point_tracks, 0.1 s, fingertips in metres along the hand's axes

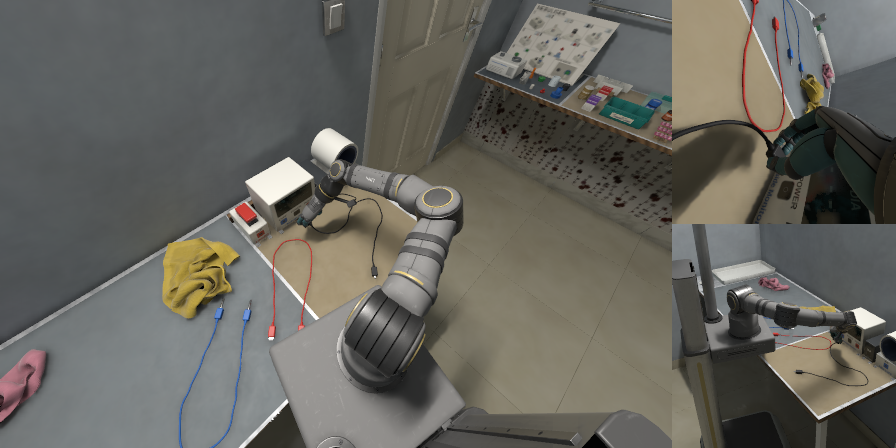R -91 -9 883, -23 36 90, -71 57 -41, 13, tips 12 26 105, 18 52 105, 3 52 105. Base. Head -30 54. Camera 770, 0 -58 -81
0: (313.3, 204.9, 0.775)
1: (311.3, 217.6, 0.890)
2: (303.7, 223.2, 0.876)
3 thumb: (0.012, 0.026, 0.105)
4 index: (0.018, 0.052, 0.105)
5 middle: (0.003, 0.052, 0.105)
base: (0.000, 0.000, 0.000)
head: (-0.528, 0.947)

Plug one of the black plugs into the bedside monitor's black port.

0: (312.3, 204.6, 0.780)
1: (309.0, 218.3, 0.893)
2: (304.4, 221.7, 0.884)
3 thumb: (0.012, 0.039, 0.100)
4 index: (0.018, 0.046, 0.104)
5 middle: (0.004, 0.045, 0.102)
head: (-0.526, 0.947)
